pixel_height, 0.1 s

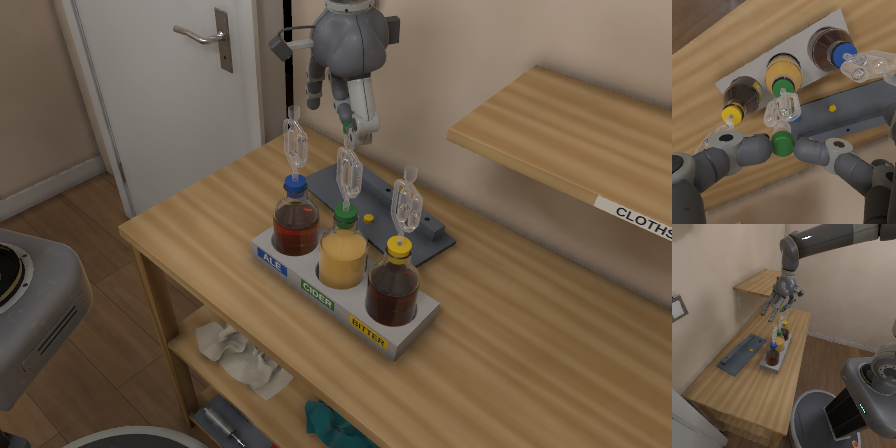R 35 416 665, 6 100 2, -28 0 96, 17, tips 0 -22 158, 30 98 175, 0 18 160, -30 101 174. Base. Camera 754, 2 67 74, 100 -3 0

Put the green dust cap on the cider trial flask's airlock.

R350128338500500500485t500503499i500500500m500495498r500500500 B500500500
